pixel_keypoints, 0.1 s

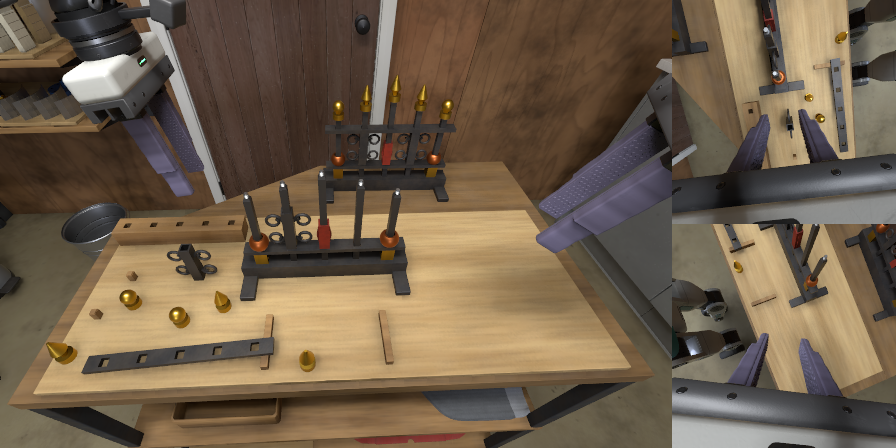R 238 -3 336, -30 54 78, 46 -64 62, 47. L -214 -71 449, 14 68 72, 4 72 -70, 45. Base. Head -3 46. Camera 531, 0 -70 -72

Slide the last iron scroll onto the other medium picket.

R846367499 L282345558328475548342433544 B500500500 E501500
